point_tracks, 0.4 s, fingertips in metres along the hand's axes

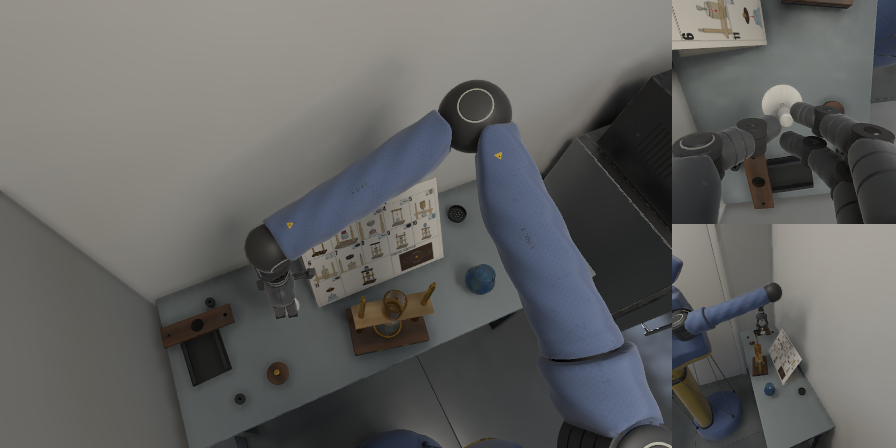R -131 199 1111, 1 47 88, 20 86 -46, 2, tips 0 -14 176, 15 15 179, -15 7 177. Base. Camera 1342, -1 -46 -89
0: (279.0, 283.5, 1.005)
1: (284.1, 295.4, 1.116)
2: (285.3, 303.4, 1.106)
3 thumb: (0.000, -0.014, 0.176)
4 index: (0.015, 0.015, 0.179)
5 middle: (-0.015, 0.007, 0.177)
base: (0.000, 0.000, 0.000)

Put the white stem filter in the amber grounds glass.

0: (312.4, 263.0, 0.981)
1: (314.6, 277.8, 1.091)
2: (316.0, 285.1, 1.082)
3 thumb: (0.000, -0.010, 0.175)
4 index: (0.015, 0.008, 0.176)
5 middle: (-0.015, 0.007, 0.176)
